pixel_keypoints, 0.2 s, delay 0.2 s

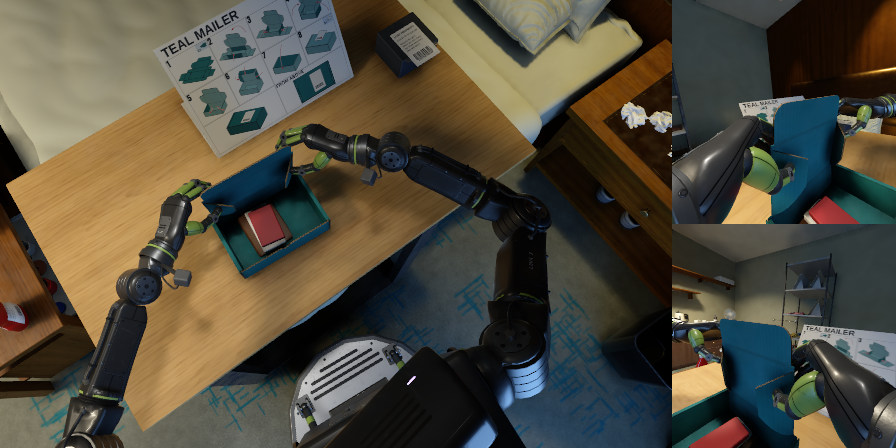R -100 -128 1029, -75 41 52, -63 -69 -35, 25, tips 15 30 122, 21 69 124, 4 72 124, -12 70 122, -28 73 110. L -247 -42 1000, 58 -29 76, 13 96 27, 22, tips 16 -33 122, 21 -69 125, 4 -71 124, -13 -71 122, -27 -73 109. Base. Camera 1125, 1 -30 -95

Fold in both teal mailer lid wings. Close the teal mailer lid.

R508415529467449528456432522t499500501i500498500m500498500r500496500l500495500 L351541530394509527391487521t500500499i500500500m500501500r500500500l500500500 B500500500
